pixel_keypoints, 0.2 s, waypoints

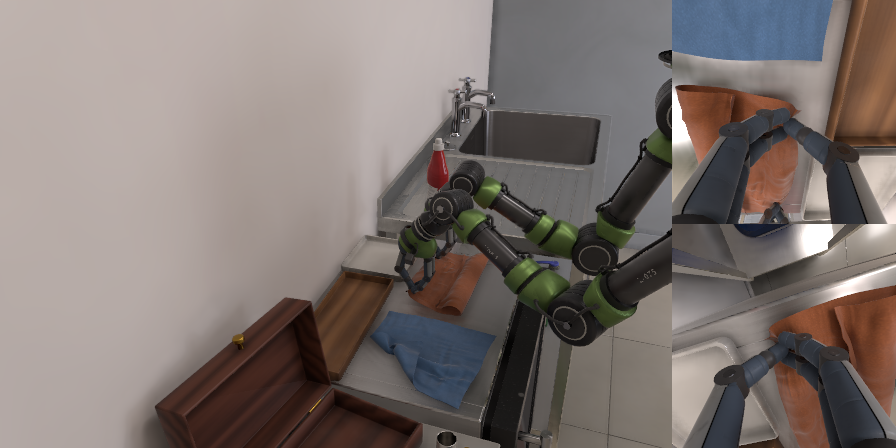R 280 73 1654, 6 89 45, 81 22 -54, 0, tips 0 -4 145, 12 3 147, -12 2 147. L 188 145 1469, 0 88 47, -90 -20 39, 0, tips 0 8 145, 12 -2 147, -12 -2 147. Base. Camera 856, -5 -89 -46

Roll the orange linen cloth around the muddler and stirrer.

R613469492606528493612530494t500510495i500491496m500491496 L580524500573587500581590500t500489495i500508496m500509496 B500500500
